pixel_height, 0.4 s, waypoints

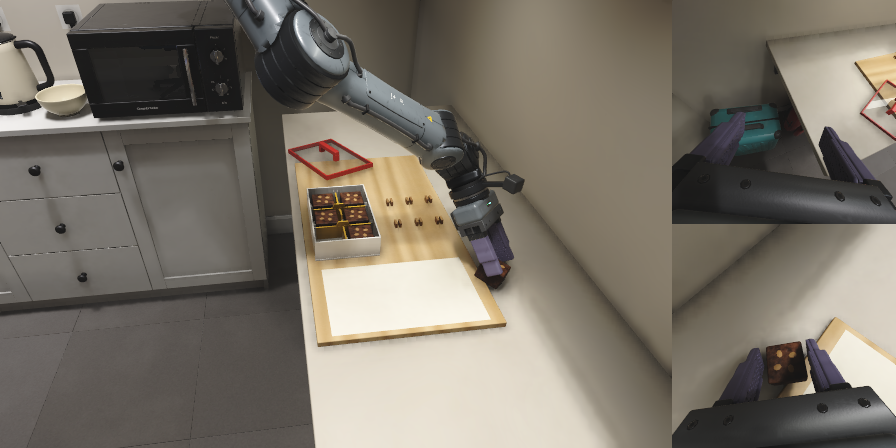R 295 577 647, 41 78 -47, -58 -17 -80, 55. L -78 405 1525, 68 68 -26, -36 0 -93, 94. Base. Camera 626, 0 61 80, 100 0 0

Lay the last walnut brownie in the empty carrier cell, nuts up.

R498260049499499501488 L310027221 B500500500
